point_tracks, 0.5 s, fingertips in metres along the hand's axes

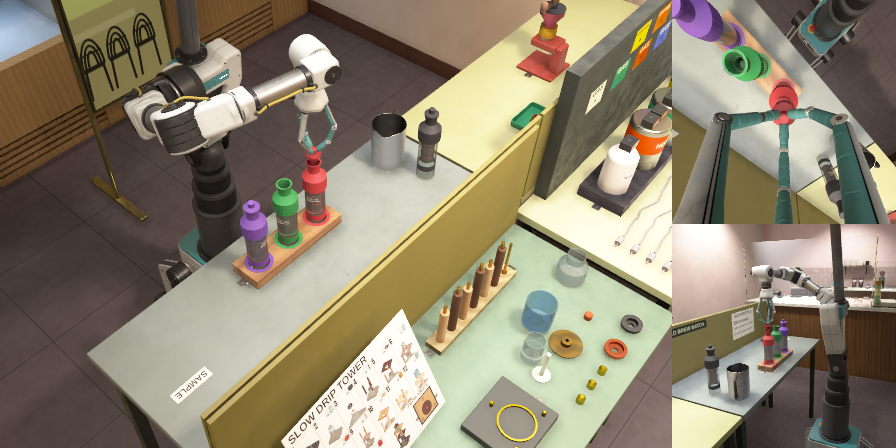R -60 -201 1901, 1 68 73, 46 -65 60, 12, tips 0 -13 198, 11 6 198, -11 6 198. Base. Camera 1546, -1 -68 -73
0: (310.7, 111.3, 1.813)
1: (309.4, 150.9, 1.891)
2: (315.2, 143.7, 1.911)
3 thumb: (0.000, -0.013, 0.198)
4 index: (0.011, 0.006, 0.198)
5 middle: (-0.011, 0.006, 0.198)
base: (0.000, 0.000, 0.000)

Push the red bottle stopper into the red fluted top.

0: (311.0, 111.8, 1.813)
1: (310.8, 150.0, 1.895)
2: (314.4, 145.5, 1.907)
3 thumb: (0.000, -0.002, 0.194)
4 index: (-0.003, -0.005, 0.192)
5 middle: (0.003, -0.003, 0.193)
